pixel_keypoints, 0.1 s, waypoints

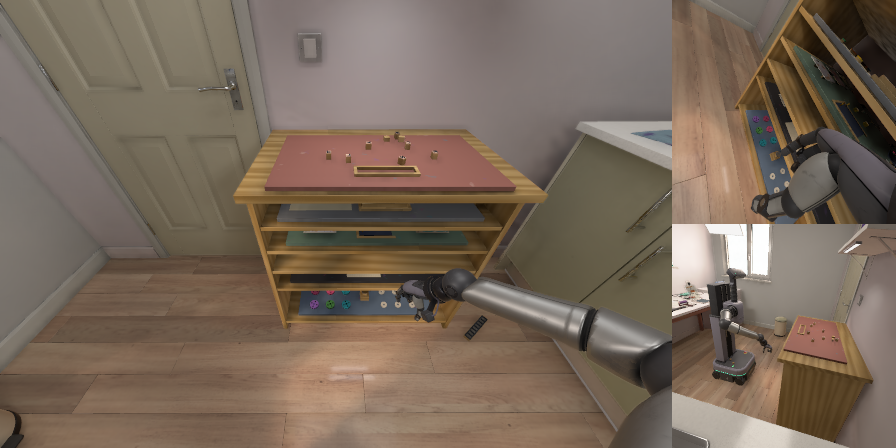R 203 238 668, -2 84 54, -53 -47 71, 39, tips 13 4 104, 13 74 106, 5 37 62, -8 33 55. Base. Head 0 40. Camera 1207, 0 -76 -64

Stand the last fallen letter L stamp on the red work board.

R583646505588700495565681484t500500501i500500500m500500500r500500500 B500500500 E500500
